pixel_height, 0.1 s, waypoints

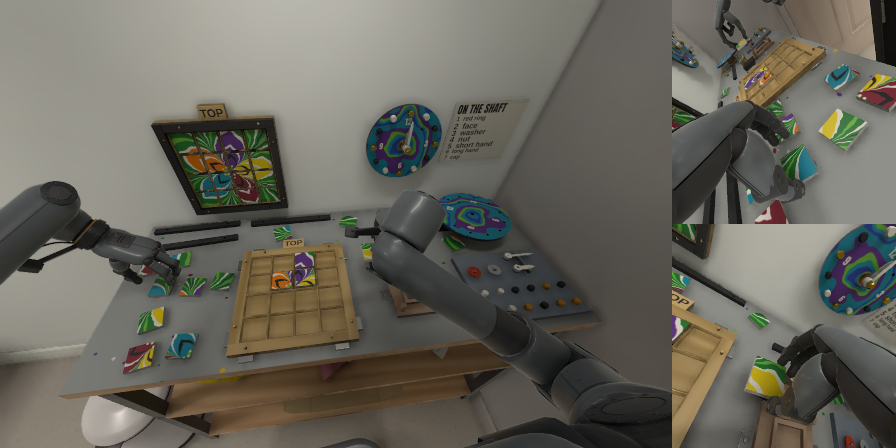R 104 437 378, -1 100 2, 10 -2 99, 40, tips 16 18 123, 26 78 125, 6 71 124, -14 43 57. L -428 500 339, 1 100 -1, -100 1 -8, 60, tips 17 -8 123, 27 -85 125, 6 -85 125, -13 -40 67. Base. Camera 546, 0 69 72, 100 0 0

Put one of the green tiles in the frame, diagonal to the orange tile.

R357255092500505500486t501509499i499492499m500500500r500500500 L153278044500501501501t500500500i500500500m500499500r500500500 B500500500
